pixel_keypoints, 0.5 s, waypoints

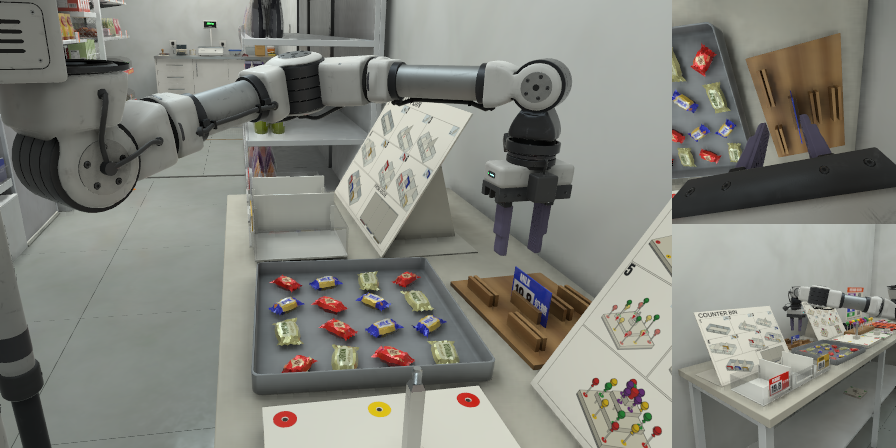R 263 29 764, -2 94 35, 97 -6 22, 44. Base. Camera 1247, 2 -94 -35

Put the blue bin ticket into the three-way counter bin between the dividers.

R711432486678556487717551488 B500500500
